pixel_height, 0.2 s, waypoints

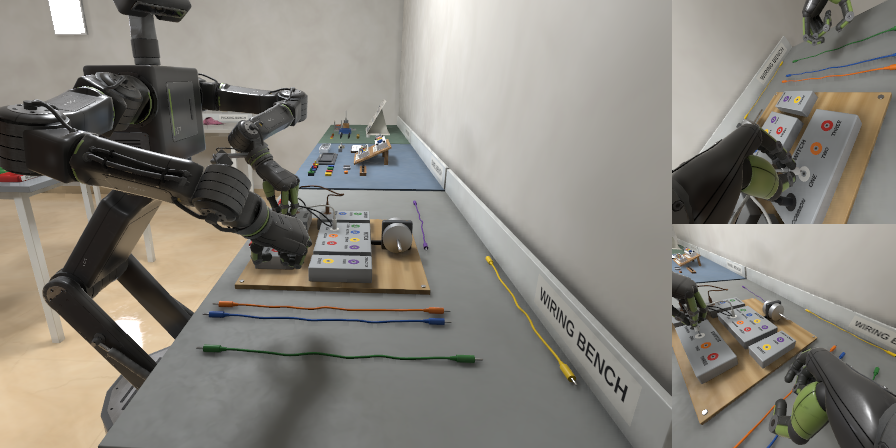R -104 311 688, -19 88 43, 91 -1 42, 15, tips 17 26 106, 17 68 108, 7 44 74, -10 41 66, -21 39 59. L -132 322 986, 11 99 3, -82 7 56, 2, tips 15 -36 124, 24 -50 125, 7 -55 126, -10 -42 56, -22 -42 51. Base. Camera 407, 0 33 94, 100 0 0

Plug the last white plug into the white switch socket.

R278259096t500500500i500501499m500500500r500500500l500501499 L282217079500500503498t501486496i498506497m499508496r500501501l500500500 B500500500
